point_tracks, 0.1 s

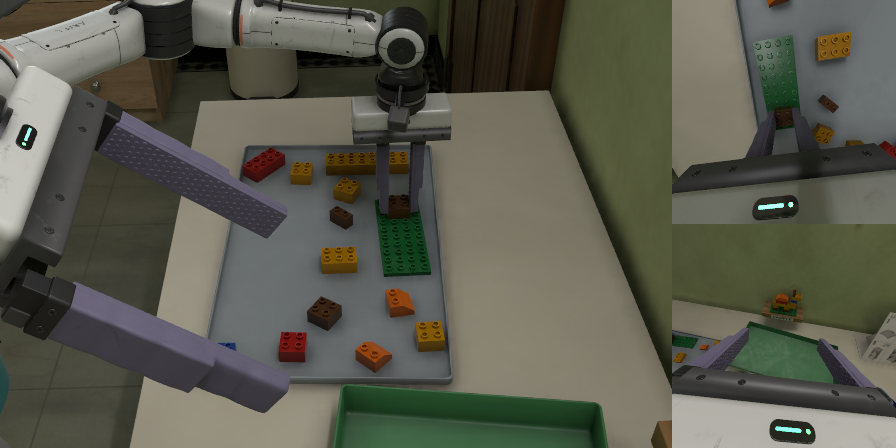R -44 39 479, 80 43 42, 5 64 -77, 128. L 90 -32 1193, 3 76 64, -100 5 -1, 30. Base. Camera 774, -3 -77 -64
0: (64.4, 197.4, 0.429)
1: (261.0, 209.6, 0.536)
2: (257.0, 392.4, 0.422)
10: (399.5, 130.9, 1.116)
11: (380.1, 201.7, 1.193)
12: (415.1, 200.0, 1.194)
base: (0.000, 0.000, 0.000)

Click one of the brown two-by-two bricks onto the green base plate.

0: (65.1, 196.1, 0.429)
1: (261.6, 208.5, 0.536)
2: (257.8, 391.2, 0.422)
10: (399.4, 131.5, 1.117)
11: (373.1, 202.5, 1.194)
12: (422.0, 200.3, 1.194)
